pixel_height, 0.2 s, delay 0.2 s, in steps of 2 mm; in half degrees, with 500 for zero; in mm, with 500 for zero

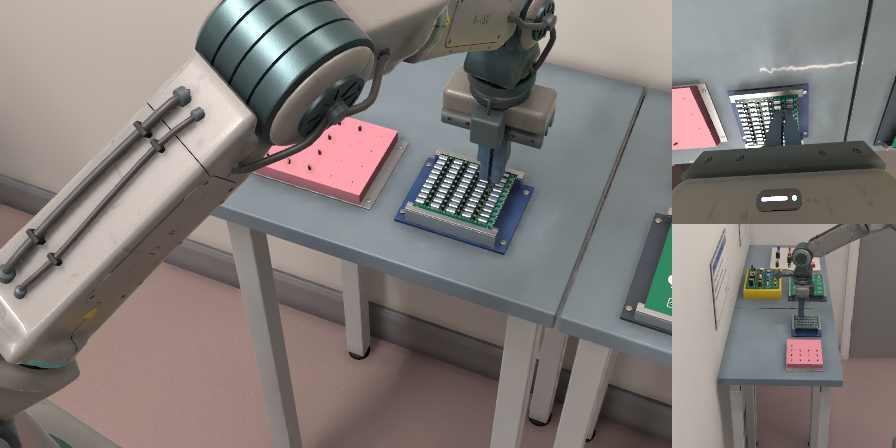R 134 799 763, 0 100 0, 90 0 -43, 3. Camera 1651, -4 76 65, 100 5 0

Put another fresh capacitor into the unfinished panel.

R492171424500500500497
